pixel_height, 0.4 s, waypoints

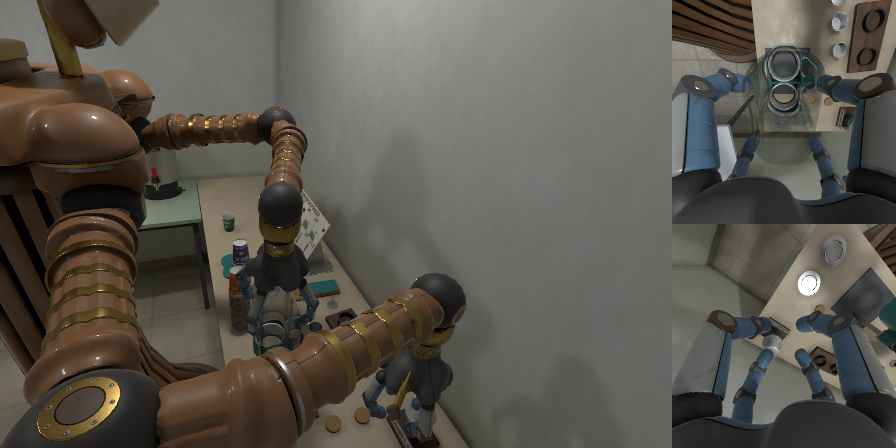R 185 600 351, 0 100 0, -26 0 97, 56, tips 0 -38 179, 37 0 179, 1 38 179, -38 0 179. L -88 539 534, -5 99 11, 37 -8 93, 125, tips 0 72 179, 73 -1 179, 2 -73 179, -71 0 179. Base. Camera 948, 5 50 87, 100 -10 0

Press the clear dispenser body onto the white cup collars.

R399405348500500500501t500500500i500500500m500500500r500500500 L275307400500500500485t501481498i467505494m492533494r528486495 B500500500
